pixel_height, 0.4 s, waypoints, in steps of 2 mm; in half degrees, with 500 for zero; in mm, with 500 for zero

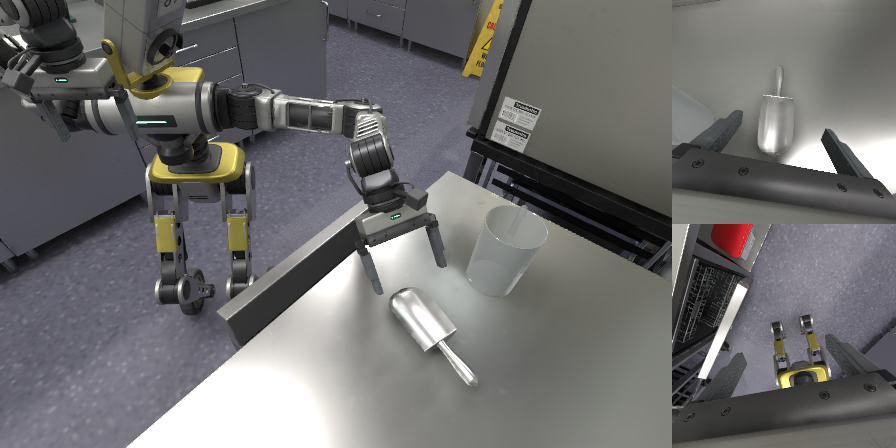R -407 377 574, 0 100 0, -100 0 -4, 110. L 132 529 391, 34 76 -55, -92 14 -37, 110. Camera 1558, 1 72 69, 100 -1 0

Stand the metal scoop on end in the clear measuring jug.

L409278525488486496500
